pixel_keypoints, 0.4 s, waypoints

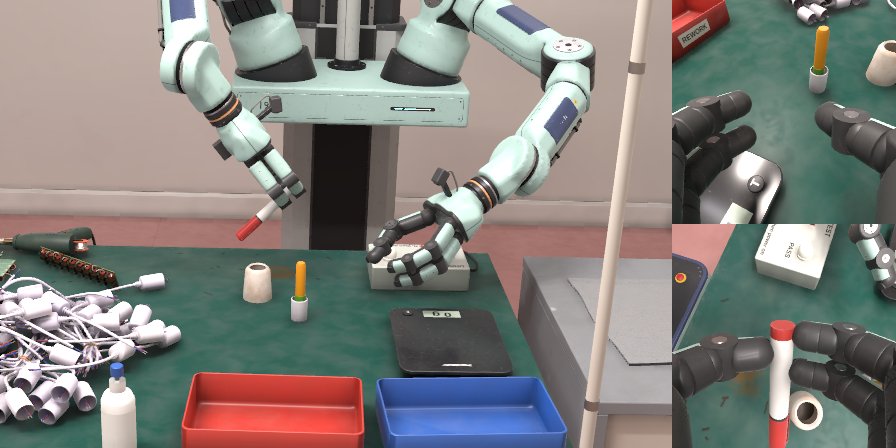R -78 -50 1886, 54 70 46, 30 35 -89, 11, tips 0 -19 158, 15 15 159, -15 15 160. L 88 60 1802, -78 57 -25, -49 -32 81, 48, tips 0 36 177, 15 -35 178, -15 -35 178. Camera 786, 4 -94 -35

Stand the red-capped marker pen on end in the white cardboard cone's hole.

R380391504440450484439455488t500505497i500497498m500495498 L609492500543544499563565501t500500500i500500500m500499500
